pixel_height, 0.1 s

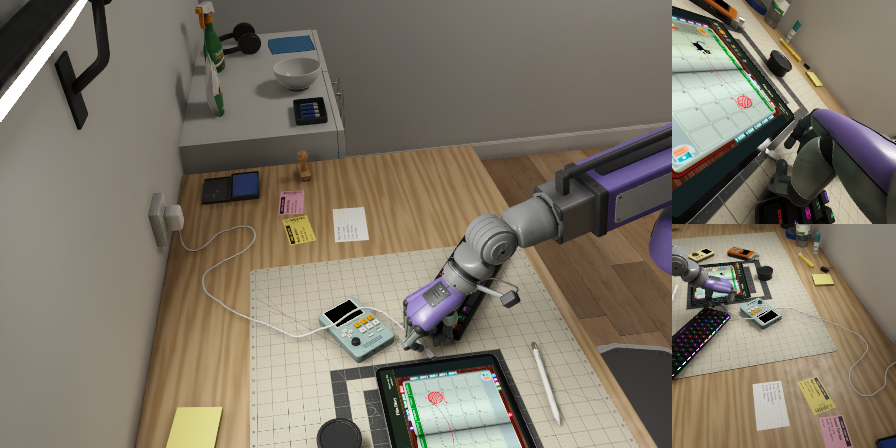R 120 807 694, -3 100 3, -92 -2 -40, 4, tips 17 31 104, 18 65 105, 7 35 82, -8 31 77, -18 32 69. Camera 821, -3 60 80, 100 5 0

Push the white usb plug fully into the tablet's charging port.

R426349011500492498502t500499500i500500500m500501502r499500501l500501502
